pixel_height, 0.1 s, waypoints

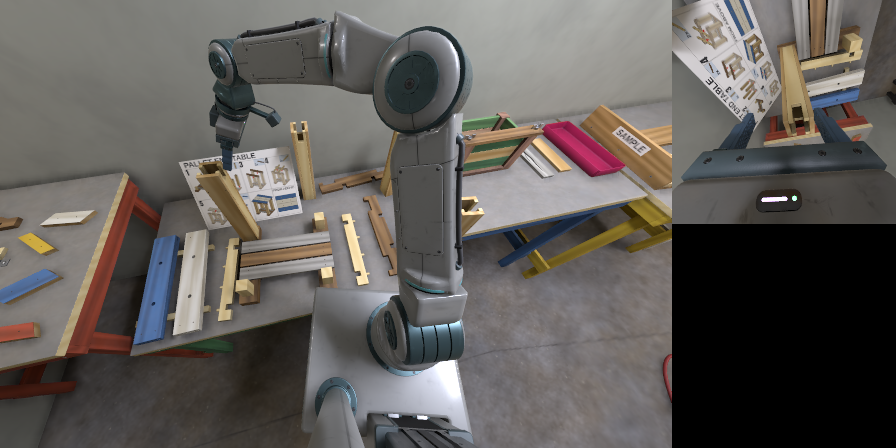R -274 400 470, -39 92 -1, 2 0 -100, 85. Base. Camera 819, 0 85 53, 100 0 0

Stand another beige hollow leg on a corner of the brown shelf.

R262145412498520499500 B500500500
